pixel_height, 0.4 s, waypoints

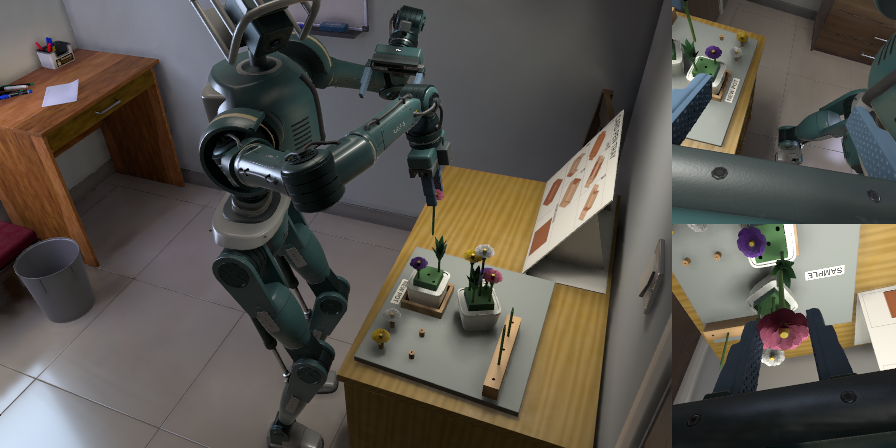R 158 714 987, 17 98 -7, 39 0 92, 37. L 80 617 1252, -32 54 -78, -93 -1 37, 110. Base. Camera 1026, -4 62 78, 100 6 0

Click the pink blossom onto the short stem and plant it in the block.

R425223226501495500490 L386094408
